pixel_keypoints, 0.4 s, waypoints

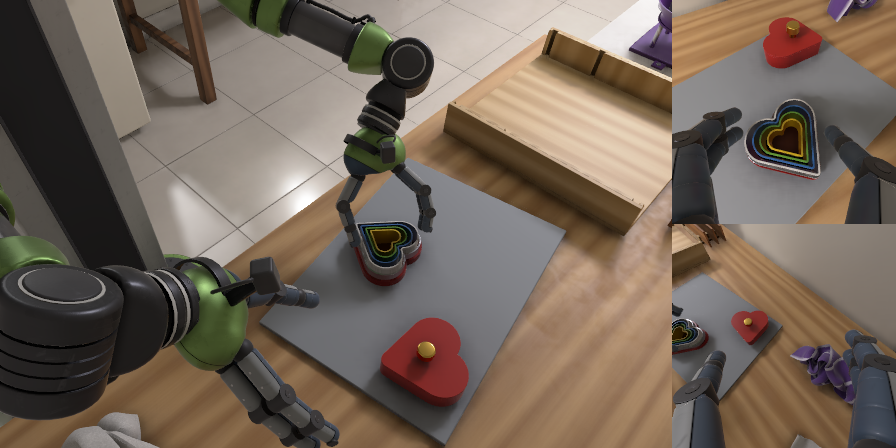R -24 127 519, 71 47 53, 8 69 -72, 126, tips 0 -75 146, 12 74 147, -12 74 147. L 79 8 832, 20 97 12, -98 21 -6, 90, tips 0 54 146, 12 -54 147, -12 -53 146. Camera 709, 0 -64 -77

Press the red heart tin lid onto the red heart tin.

R365629499 L540415396535554414590519431t500490500i500510500m500510500
